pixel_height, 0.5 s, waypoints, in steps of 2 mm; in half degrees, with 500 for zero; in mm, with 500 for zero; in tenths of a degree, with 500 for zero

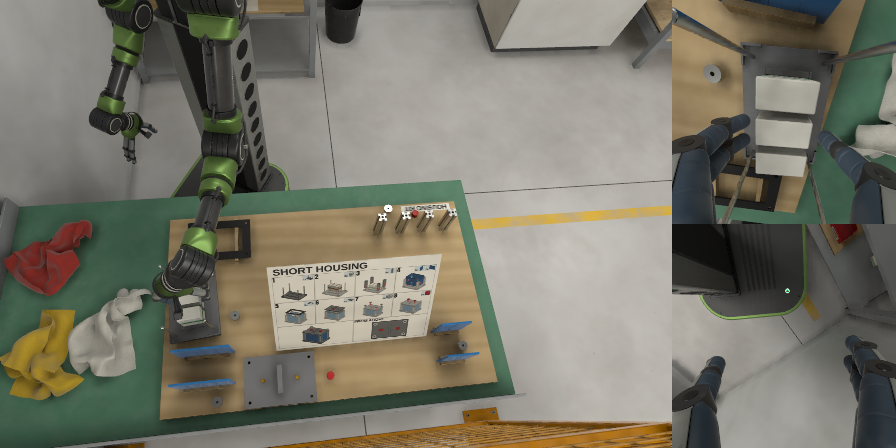R -637 1398 938, 0 100 0, -41 0 -91, 126, tips 0 -75 146, 12 74 147, -12 74 147. L -320 1135 289, 1 100 0, -98 1 -19, 73, tips 0 46 145, 12 -45 147, -12 -44 146. Base. Camera 2075, 6 91 41, 100 -7 0

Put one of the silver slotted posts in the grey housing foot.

R142144338t500500500i500500500m500500500 L192280521500490500501t500500500i500499500m500499500 B500500500
